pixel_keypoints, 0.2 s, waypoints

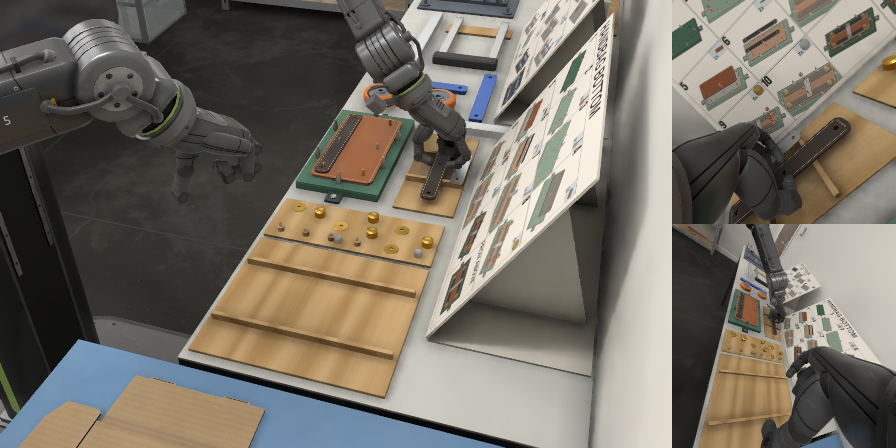R -123 -36 803, 2 79 61, 81 -38 45, 39, tips 13 4 97, 13 74 98, 5 37 63, -8 34 55, -18 33 50. L 164 -89 1177, 2 79 61, -95 -18 26, 10, tips 14 -23 91, 14 -55 92, 6 -37 58, -8 -34 52, -17 -33 47. Base. Camera 663, -2 -79 -61

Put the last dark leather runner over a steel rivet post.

R370298500359463499411432500t500499500i501500499m500500500r500500500l500500500 L599281488587385488600387490t500494497i501507497m500500497r500500497l500500497 B500500500
